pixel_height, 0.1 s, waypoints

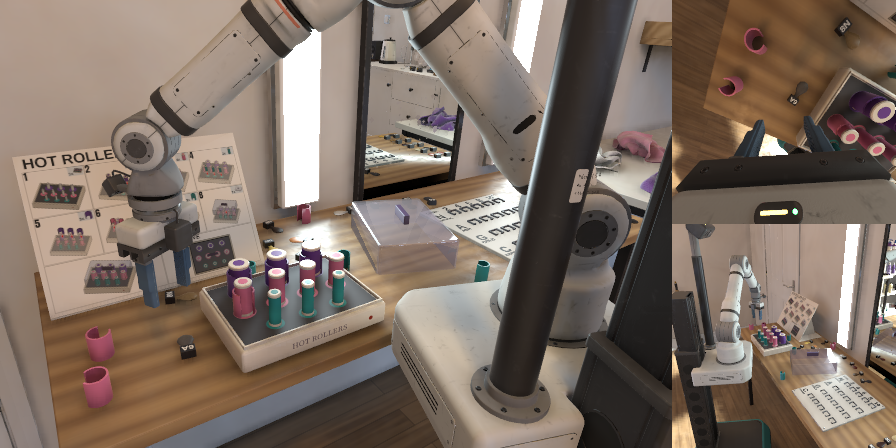R -239 390 611, 0 100 1, 43 0 90, 55. Base. Camera 533, 1 41 91, 100 -3 0

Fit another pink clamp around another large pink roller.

R154292138499489501500 B500500500
